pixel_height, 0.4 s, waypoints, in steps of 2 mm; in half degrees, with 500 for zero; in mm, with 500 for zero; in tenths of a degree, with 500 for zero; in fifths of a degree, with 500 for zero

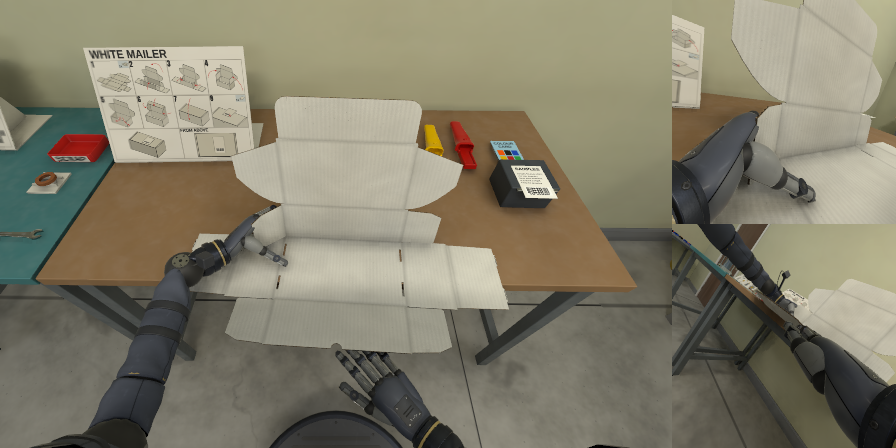R 55 690 127, -41 79 46, -52 -62 59, 29, tips 55 104 74, 27 143 97, 5 151 104, -18 145 98, -39 121 88. L -119 590 422, 88 47 10, -11 41 -91, 96, tips 26 13 123, 21 -105 125, 4 -106 125, -12 -107 122, -28 -105 102. Base. Head 0 52. Camera 1419, 0 79 62, 100 0 0

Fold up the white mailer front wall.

R365371389495500495501t500501500i500500500m499501499r500498501l500502497 L286241407505502503499t462511489i503497498m500500500r500500499l500500500 B500500500 E501499
